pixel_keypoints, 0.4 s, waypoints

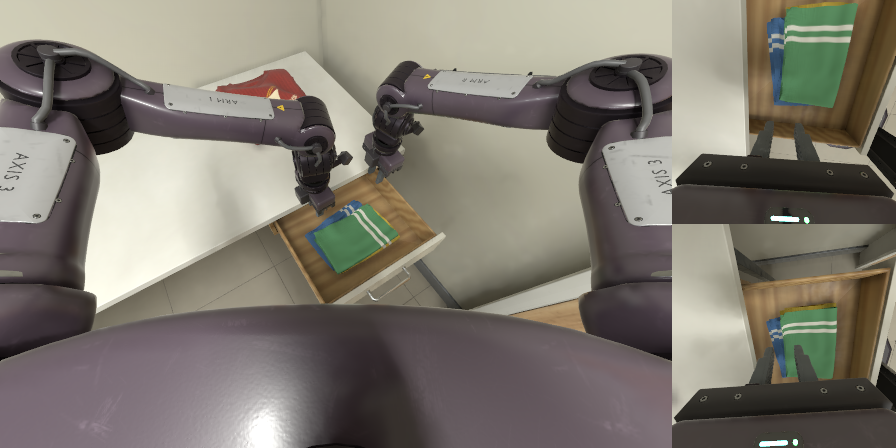R 115 -143 727, -5 40 92, 53 79 -31, 29. L -54 -46 676, -4 40 92, 53 79 -32, 29. Base. Head 0 62. Camera 1486, 0 -47 -88

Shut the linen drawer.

R549371460535407467545425466 L477426456483476463474455464 B500500500 E500499
